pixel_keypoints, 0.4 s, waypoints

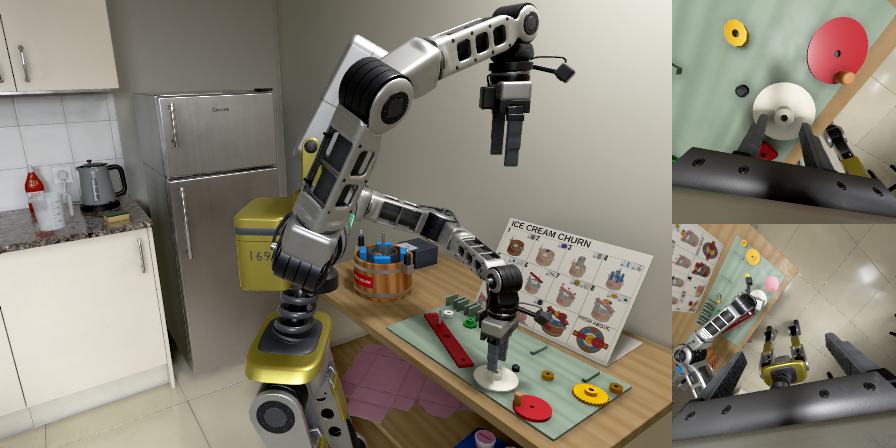R 295 -124 825, 2 95 30, -13 30 -95, 110. L 379 321 1106, 2 95 30, -65 24 -72, 44. Base. Camera 712, -2 -95 -30

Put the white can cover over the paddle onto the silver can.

L662652510 B500500500
